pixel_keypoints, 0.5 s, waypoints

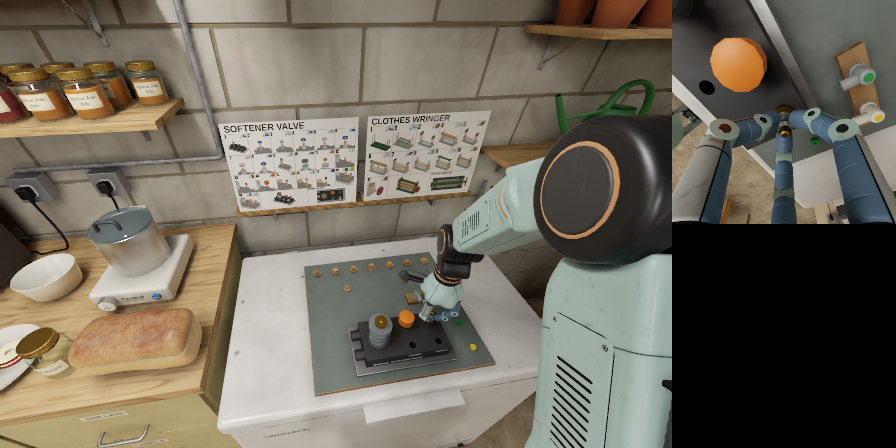R 247 233 684, 0 78 63, 78 -40 49, 11, tips 0 -13 146, 12 7 147, -12 7 147. Base. Camera 704, 0 -78 -63

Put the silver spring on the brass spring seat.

R606589499589639497599627502t500498500i502501500m498501500 B500500500
